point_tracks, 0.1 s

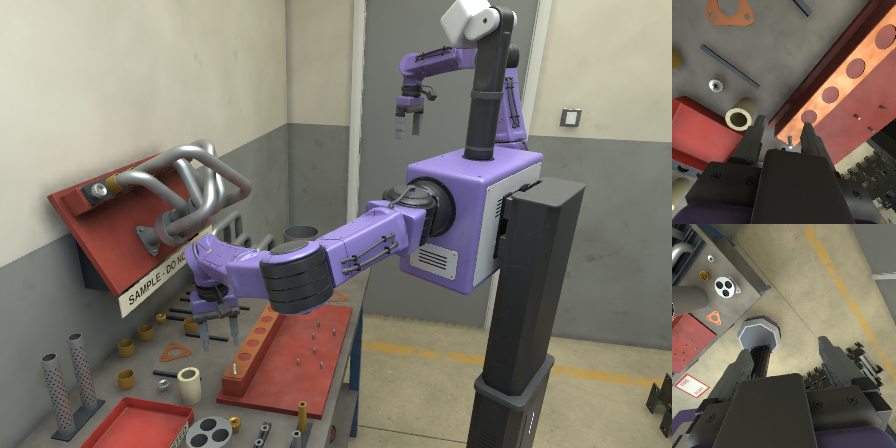R 245 -307 1515, -2 93 36, 66 -26 71, 94. L -255 257 989, 2 92 40, 96 -14 26, 52. Base. Camera 1523, 2 -93 -36
0: (410.1, 95.9, 1.472)
1: (397.8, 134.5, 1.475)
2: (416.1, 130.6, 1.555)
10: (212.8, 292.9, 0.941)
11: (236.4, 335.9, 0.999)
12: (203.2, 342.6, 0.980)
base: (0.000, 0.000, 0.000)

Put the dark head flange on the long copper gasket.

0: (410.1, 95.8, 1.471)
1: (397.8, 134.5, 1.475)
2: (416.1, 130.6, 1.555)
10: (190.4, 308.2, 0.884)
11: (217.2, 349.9, 0.949)
12: (182.8, 362.6, 0.917)
